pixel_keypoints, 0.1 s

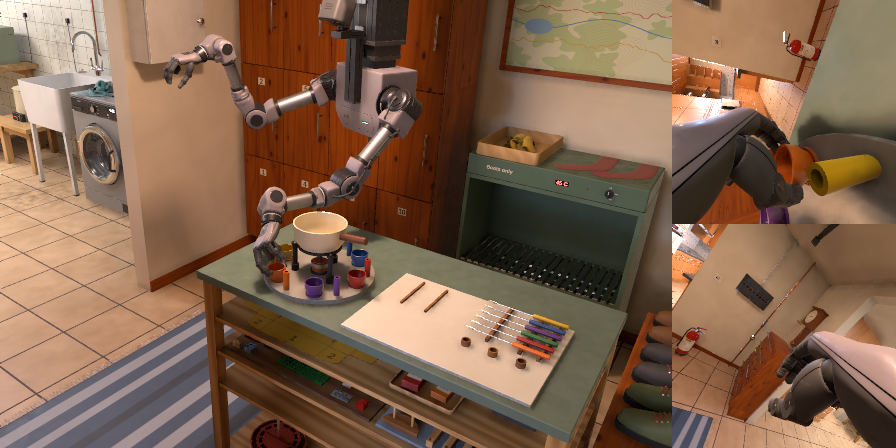R -609 -535 2206, -41 90 13, -66 -20 -72, 30, tips 15 25 125, 22 69 125, 5 70 125, -11 40 66, -27 38 59. L -188 137 1817, 46 89 0, 65 -34 68, 50, tips 15 -13 125, 23 -78 125, 5 -78 125, -12 -43 55, -28 -40 51. Base. Camera 931, 3 -91 -41

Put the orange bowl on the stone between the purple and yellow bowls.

R351244500t500500500i500500500r500501499l500500500 L424512499447559498434569503t502481498i499509499m500509498r500500500l500500500 B500500500
